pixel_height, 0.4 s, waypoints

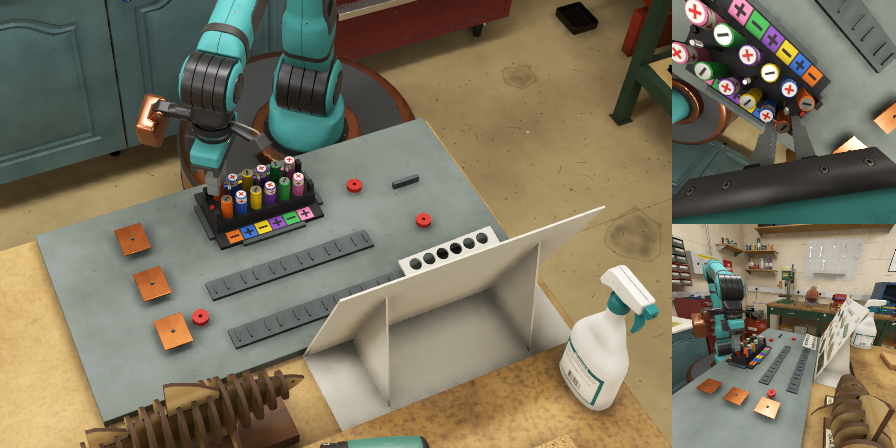R -138 1322 1185, 0 100 0, -22 0 -98, 22. Base. Camera 1411, 4 77 64, 100 -5 0

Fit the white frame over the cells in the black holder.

R219167127500499500500 B500500500
